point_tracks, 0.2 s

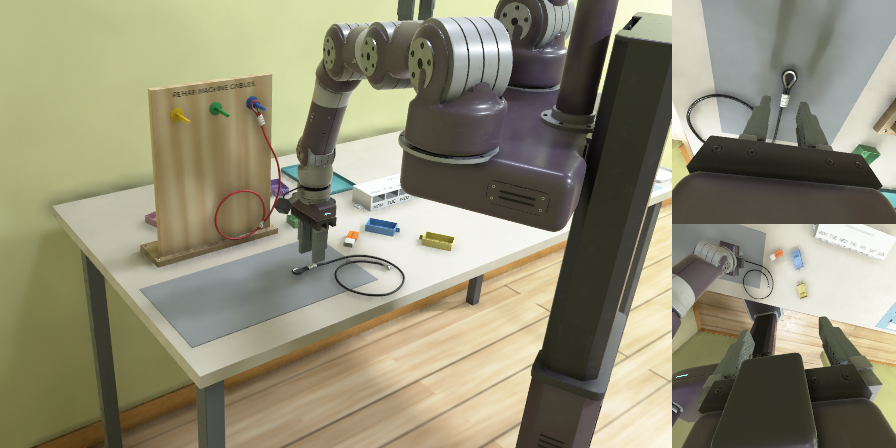R 154 -393 1352, -6 89 45, 47 -38 80, 94. L -51 57 1466, -5 90 44, -60 -38 70, 38. Base. Camera 760, 6 -89 -45
0: (421.4, -45.8, 1.298)
1: (402.9, 24.5, 1.307)
2: (425.2, 16.0, 1.398)
10: (313.0, 198.2, 1.413)
11: (303.0, 244.8, 1.486)
12: (318.8, 256.0, 1.446)
base: (0.000, 0.000, 0.000)

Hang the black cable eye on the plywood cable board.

0: (421.1, -45.8, 1.298)
1: (402.6, 24.5, 1.307)
2: (425.0, 16.1, 1.398)
10: (312.5, 207.7, 1.425)
11: (302.4, 253.2, 1.498)
12: (318.1, 264.7, 1.458)
